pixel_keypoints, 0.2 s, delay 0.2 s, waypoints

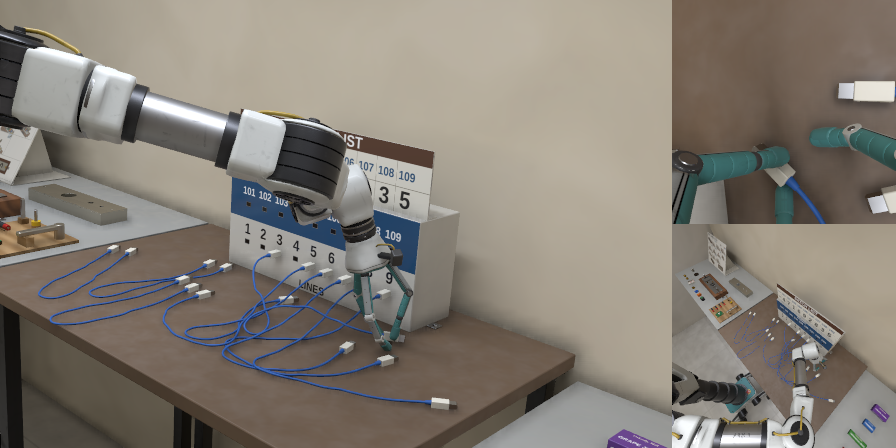R 102 204 1593, 29 91 31, -94 32 -7, 29, tips 0 -2 198, 27 15 200, -26 15 200. Base. Camera 646, 7 -96 -28

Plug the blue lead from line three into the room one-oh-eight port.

R528578507566650506540669507t500500501i500501499m498500500 B500500500
